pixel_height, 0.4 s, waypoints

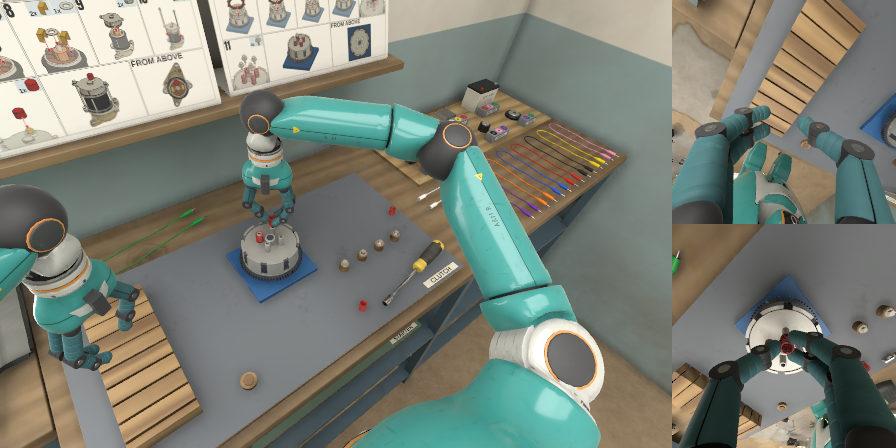R -85 544 522, 1 100 0, 100 -1 4, 6, tips 0 -11 145, 12 12 146, -12 11 147. L -271 507 231, 0 100 0, 39 0 92, 30, tips 0 24 145, 12 -23 147, -12 -23 147. Base. Camera 692, 7 73 68, 100 -9 0

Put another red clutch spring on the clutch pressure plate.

R270217143500500500494t500507497i500494498m500495498 L110336185500500500499t500500500i500501500
